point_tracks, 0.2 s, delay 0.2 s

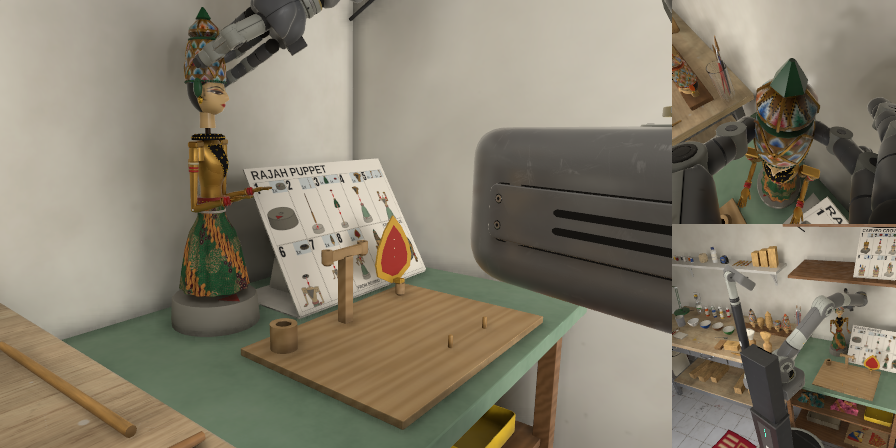R -209 -271 851, -84 54 -1, -13 -19 97, 52, tips 0 -39 175, 30 95 176, 0 36 178, -30 95 176. Base. Camera 347, 0 -98 -19
0: (269.6, 20.2, 0.852)
1: (206.3, 56.5, 0.816)
2: (211.1, 61.9, 0.886)
3: (0.000, -0.039, 0.175)
4: (0.030, 0.095, 0.176)
5: (0.000, 0.036, 0.178)
6: (-0.030, 0.095, 0.176)
base: (0.000, 0.000, 0.000)

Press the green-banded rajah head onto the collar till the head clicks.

0: (269.2, 26.5, 0.855)
1: (206.6, 63.6, 0.826)
2: (210.4, 67.4, 0.882)
3: (0.000, -0.018, 0.170)
5: (0.000, 0.002, 0.167)
